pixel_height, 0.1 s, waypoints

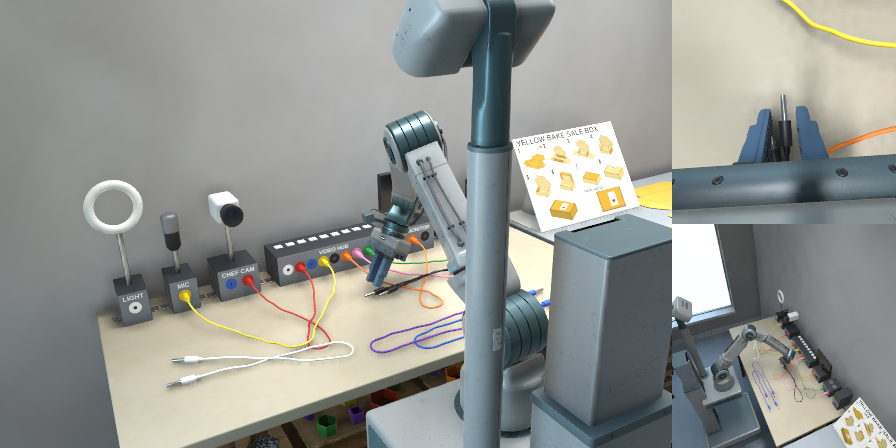R 55 660 1348, -42 88 -23, -49 -1 87, 22. Base. Camera 703, -2 35 94, 100 6 0

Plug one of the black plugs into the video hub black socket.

R371284032499500502500 B500500500
